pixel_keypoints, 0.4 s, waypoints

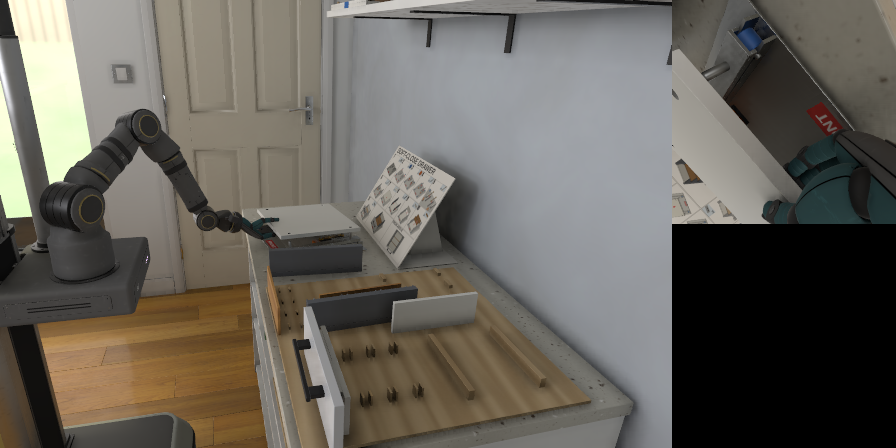R -185 -10 1476, 85 -45 28, 29 84 47, 9, tips 13 38 103, 17 58 104, 4 59 105. Base. Camera 627, 2 -93 -37

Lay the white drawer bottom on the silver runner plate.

R406526504439495505442503502t502525485i500487497m500490497 B500500500
